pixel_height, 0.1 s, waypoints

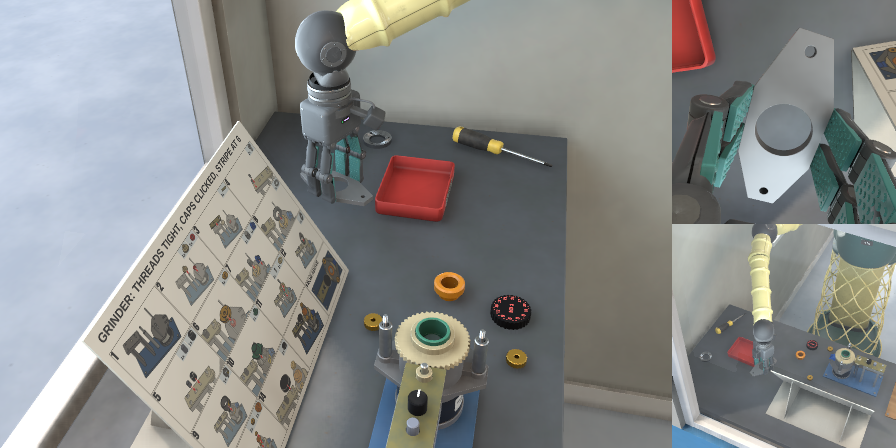R -33 640 910, 1 100 -1, -65 0 -76, 56. Base. Camera 760, -3 63 78, 100 5 0

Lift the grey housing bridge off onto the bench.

R327190064501510501490 B500500500
